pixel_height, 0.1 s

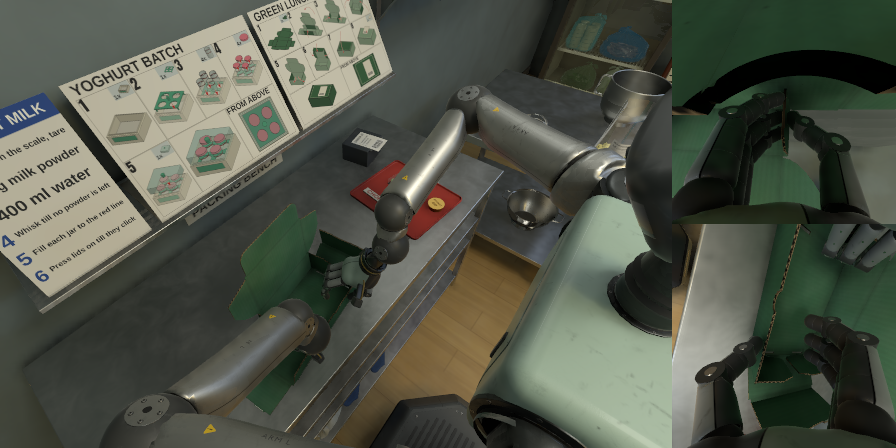R -17 796 463, -47 88 6, -87 -47 12, 47, tips 0 -33 145, 23 31 146, 0 32 146, -23 31 146. L -175 844 383, -44 80 40, -66 1 -75, 0, tips 0 10 145, 23 -8 147, 0 -5 147, -23 -3 145. Base. Camera 886, -3 76 65, 100 4 0

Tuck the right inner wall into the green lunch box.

R342290097500500500497t500501500i500499500m500499500r500499500 L278329041500500500500t500485493i500512495m500505498r500507497 B500500500
